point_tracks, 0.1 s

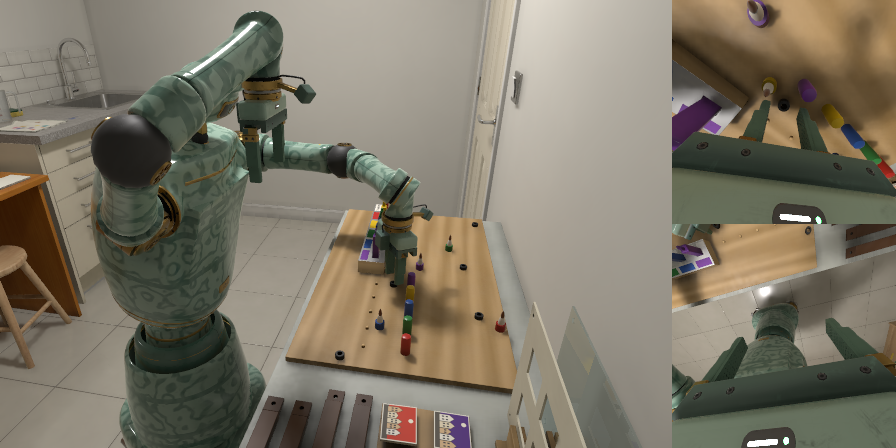R -125 -108 801, 0 90 43, -22 42 -88, 110. L 136 116 1014, 1 90 43, 32 41 -86, 38. Base. Camera 590, -1 -90 -43
0: (262.1, 96.9, 0.749)
1: (278.8, 153.8, 0.858)
2: (253.7, 175.6, 0.744)
10: (396.1, 226.5, 0.962)
11: (399.0, 279.4, 0.989)
12: (388.1, 266.6, 1.039)
base: (0.000, 0.000, 0.000)

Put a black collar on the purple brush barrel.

0: (262.1, 96.8, 0.749)
1: (278.8, 153.8, 0.859)
2: (253.7, 175.5, 0.744)
10: (395.5, 231.2, 0.967)
11: (398.5, 283.7, 0.994)
12: (387.7, 270.9, 1.044)
